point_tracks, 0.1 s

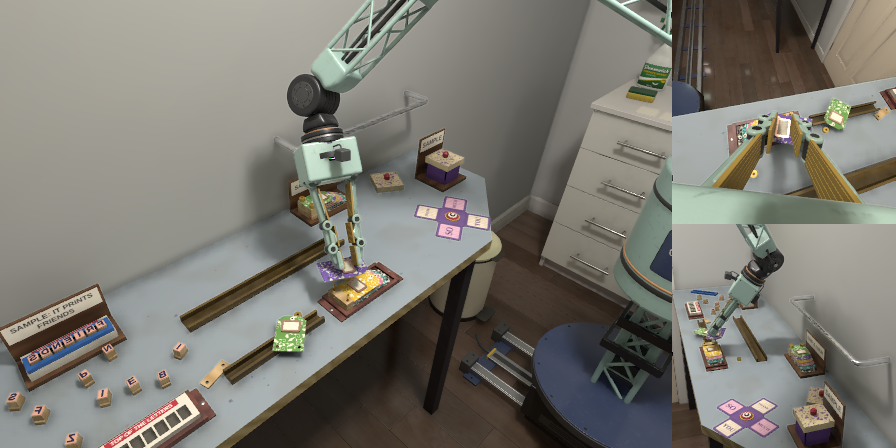R 23 67 953, 20 98 3, -93 20 -31, 27. Camera 726, 1 -81 -59
0: (334.3, 199.0, 0.950)
1: (356.1, 252.4, 0.961)
2: (335.6, 257.4, 0.946)

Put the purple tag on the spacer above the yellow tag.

0: (333.6, 200.7, 0.946)
1: (359.9, 251.7, 0.962)
2: (341.3, 258.9, 0.943)
